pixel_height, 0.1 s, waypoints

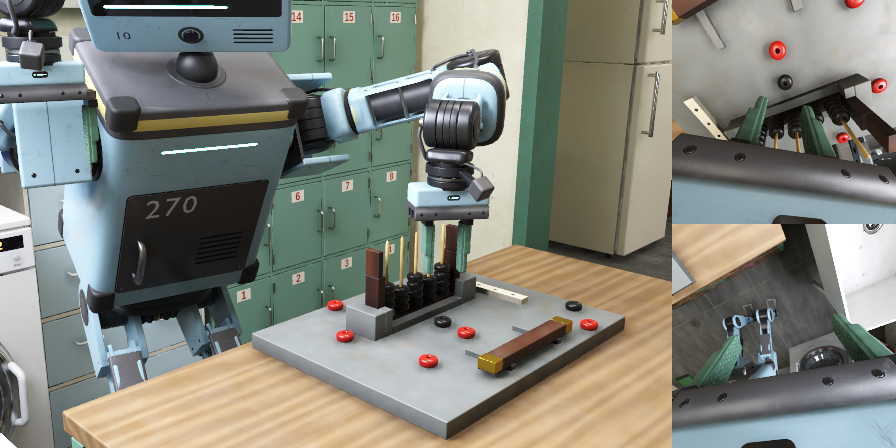R -376 176 962, 0 100 0, -84 0 -55, 110. L 165 354 1074, -1 100 0, -99 -1 -17, 40. Base. Camera 476, 0 26 96, 100 -1 0

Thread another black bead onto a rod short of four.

R043156300 L443293076499498500500 B500500500
